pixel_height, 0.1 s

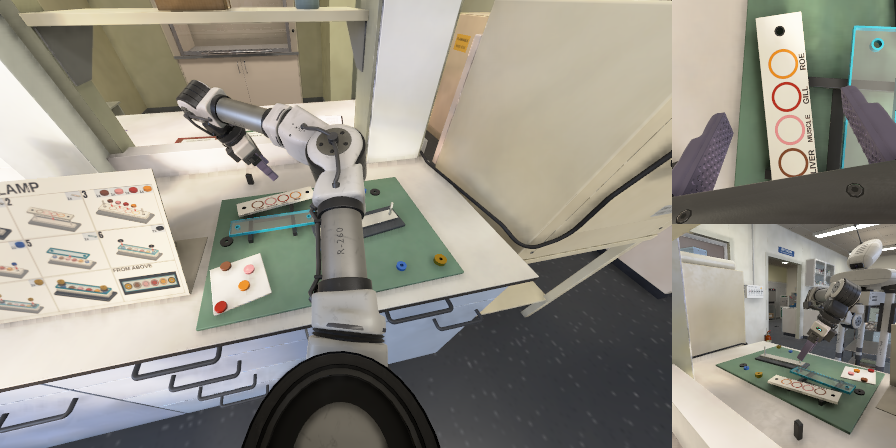R -200 357 581, 43 87 23, 48 -1 -88, 83. Base. Head 3 46. Camera 517, 0 71 70, 100 0 0

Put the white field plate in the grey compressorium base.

R267170141501511499500 B500500500 E501500
